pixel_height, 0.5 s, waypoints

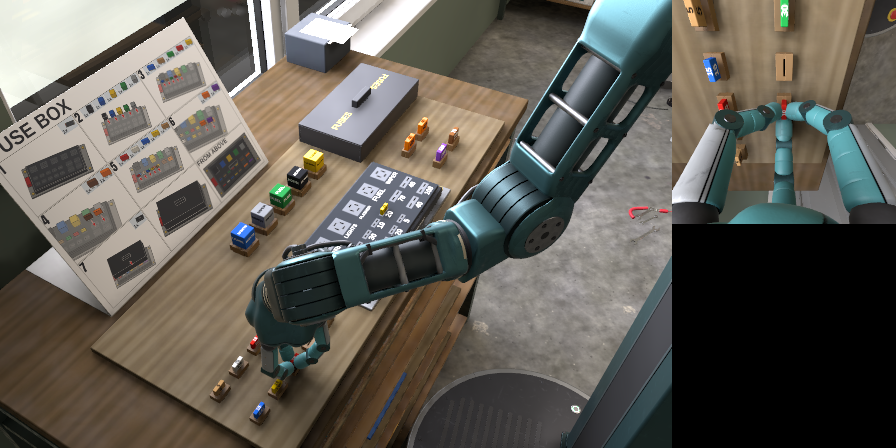R -67 717 451, 0 100 0, 50 0 -86, 5, tips 0 -10 152, 9 5 152, -9 5 152. Base. Camera 756, -1 71 70, 100 1 0

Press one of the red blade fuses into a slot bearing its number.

R310311076500500500495t500506497i493496496m506496496 B500500500
